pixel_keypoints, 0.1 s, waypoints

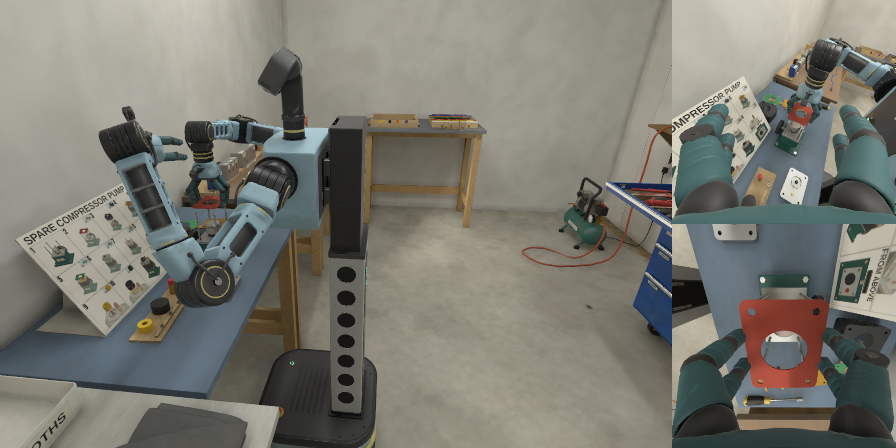R -405 -74 1278, 1 91 41, -99 -4 11, 76, tips 18 -46 131, 19 46 132, -19 46 132, -19 -46 132. L -438 -162 949, -22 -5 97, 94 -28 20, 112, tips 19 66 131, 19 -66 131, -19 -66 131, -19 66 131. Base. Camera 667, 0 -91 -42

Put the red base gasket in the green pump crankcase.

R369418501386472501362471500t500513500i500479499m500479499r500521499 L304388501 B501500500
